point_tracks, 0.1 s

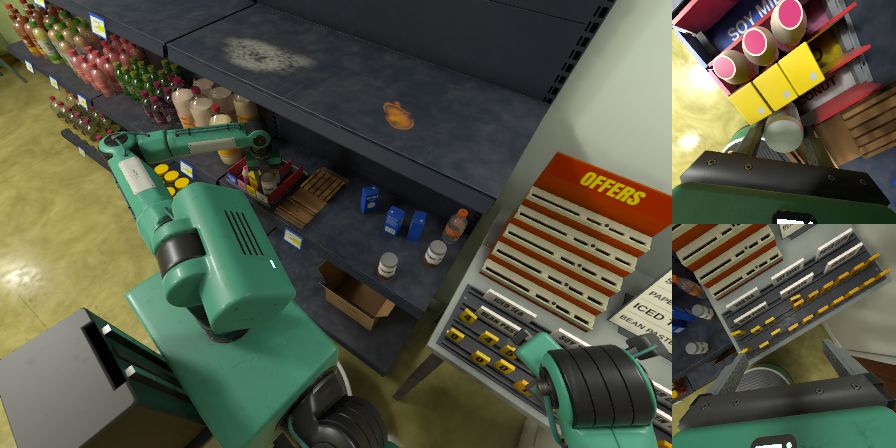R 331 238 507, 34 36 87, 54 68 -49, 110. L -242 -157 1151, -1 59 81, 99 -13 11, 55. Base. Camera 916, 2 -59 -81
0: (567.0, 378.3, 0.402)
1: (511.6, 338.3, 0.539)
2: (582.9, 414.0, 0.475)
10: (261.8, 153.6, 1.054)
11: (278.1, 178.0, 1.155)
12: (256.9, 180.4, 1.147)
base: (0.000, 0.000, 0.000)

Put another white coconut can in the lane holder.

0: (567.0, 378.4, 0.402)
1: (511.6, 338.3, 0.538)
2: (582.8, 414.0, 0.474)
10: (261.3, 151.7, 1.047)
11: (277.7, 176.4, 1.148)
12: (256.4, 178.8, 1.140)
